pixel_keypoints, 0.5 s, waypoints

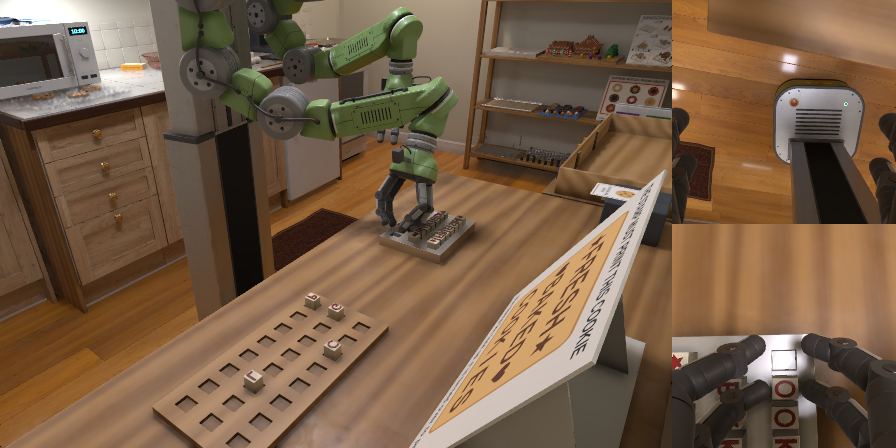R 127 -4 963, -27 96 7, -80 -27 54, 24, tips 18 -20 147, 18 20 147, -18 20 146, -18 -19 146. L 164 -245 1253, 2 89 46, -46 41 -78, 126, tips 18 74 147, 18 -74 147, -18 -74 147, -18 74 147. Base. Camera 486, -2 -89 -46

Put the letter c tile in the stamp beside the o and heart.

R578400489571491487550482491t500499500i500500500m500500500r500497501 L563292500550372500570351500 B500500500
